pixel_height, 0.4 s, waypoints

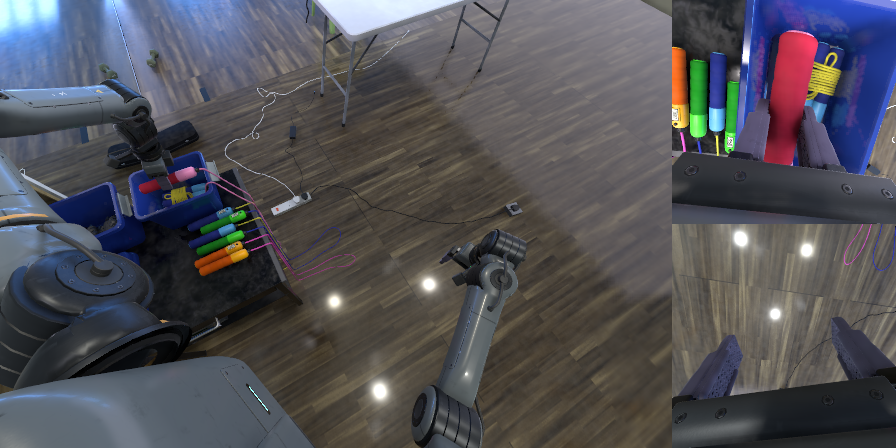R 364 731 174, 0 100 0, -73 0 68, 94. L -548 679 453, -22 97 -10, -41 0 91, 31. Base. Head 43 66. Camera 900, 0 91 41, 100 0 0

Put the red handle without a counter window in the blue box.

R458270169 L155184215499500501489 B500500500 E499500
